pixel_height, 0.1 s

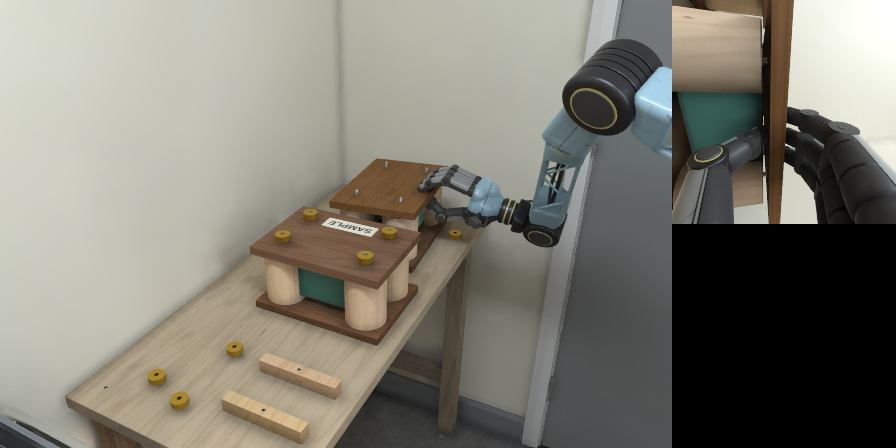R 207 595 1308, -89 -17 42, 15 -99 -7, 12, tips 0 -31 176, 30 5 176, 0 5 177, -30 5 176. Base. Camera 754, -1 47 88, 100 3 0

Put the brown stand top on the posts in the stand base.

R429188154499500498488t500525492i500488493m500484491r500487493 B500500500
